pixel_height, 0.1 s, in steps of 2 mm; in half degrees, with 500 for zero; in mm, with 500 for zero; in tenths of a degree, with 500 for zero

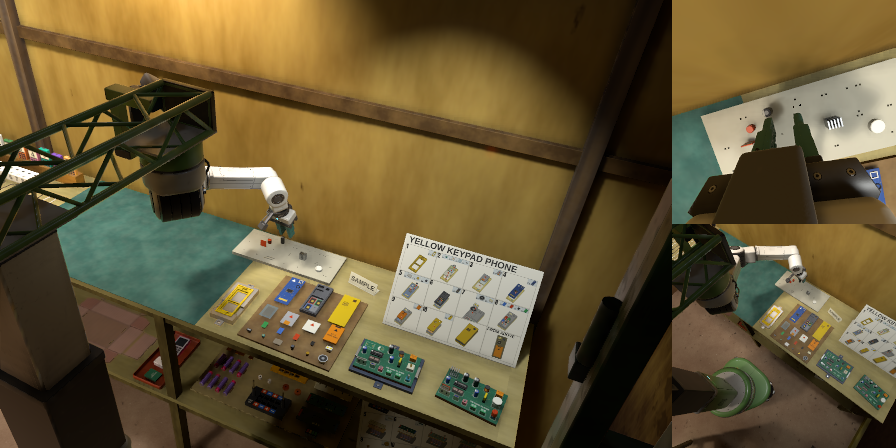R -104 1147 1594, 17 94 30, 87 0 -49, 28. Base. Camera 2084, 4 57 82, 100 -7 0

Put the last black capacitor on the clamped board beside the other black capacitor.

R282229463503490499500 B500500500
